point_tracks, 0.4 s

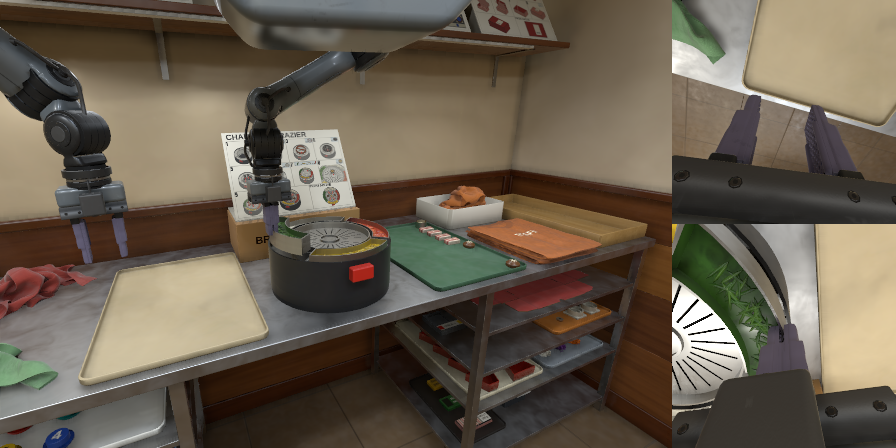R -158 13 854, 1 95 30, -90 14 -41, 3. L -416 50 627, 2 95 30, 85 -17 49, 44. Base. Camera 448, -1 -95 -30
0: (267.5, 179.8, 0.818)
1: (275.4, 227.4, 0.859)
2: (266.4, 228.8, 0.849)
10: (89.8, 185.3, 0.591)
11: (125.1, 247.2, 0.643)
12: (83.7, 254.5, 0.611)
base: (0.000, 0.000, 0.000)

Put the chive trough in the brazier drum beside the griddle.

0: (267.7, 181.9, 0.820)
1: (275.1, 229.3, 0.860)
2: (267.2, 230.5, 0.852)
10: (89.8, 185.3, 0.591)
11: (125.1, 247.1, 0.643)
12: (83.6, 254.5, 0.611)
